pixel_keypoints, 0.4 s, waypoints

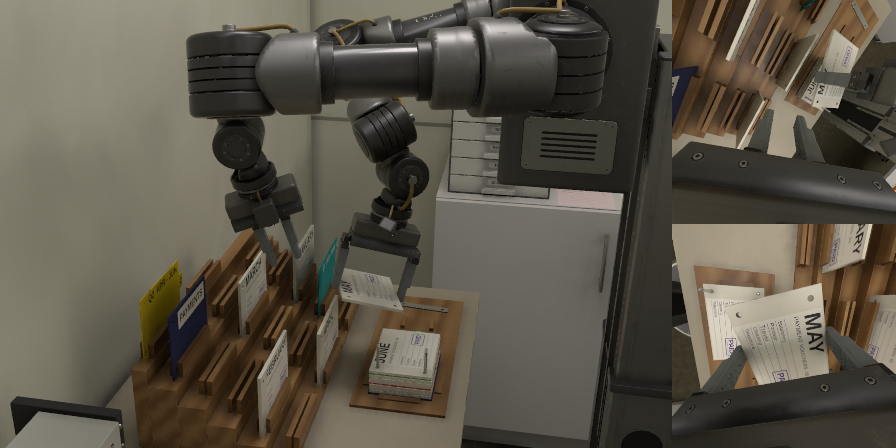R 56 108 1468, -25 93 27, -96 -21 -17, 104. L -83 47 1360, 28 83 48, 95 -31 -2, 29. Base. Camera 830, 0 -92 -38

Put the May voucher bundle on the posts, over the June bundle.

R573544498604644492537633521 L470489487487598476457594482 B500500500
